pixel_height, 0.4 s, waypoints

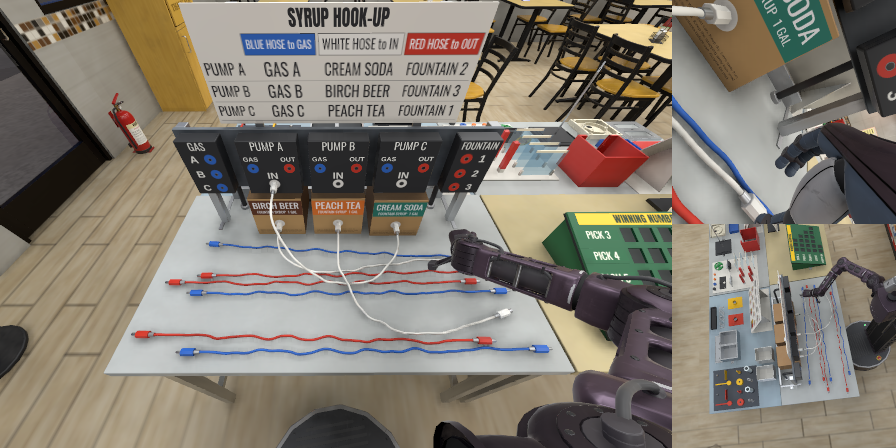R 344 600 422, 39 91 12, 8 -17 98, 44, tips 13 11 104, 20 67 106, 6 68 105, -8 34 55, -18 33 50. Base. Head -9 49. Camera 661, 0 75 66, 100 0 0

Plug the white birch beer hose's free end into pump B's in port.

R456253051500497497495t500506501i500494500m500494500l499500499 B500500500 E500500
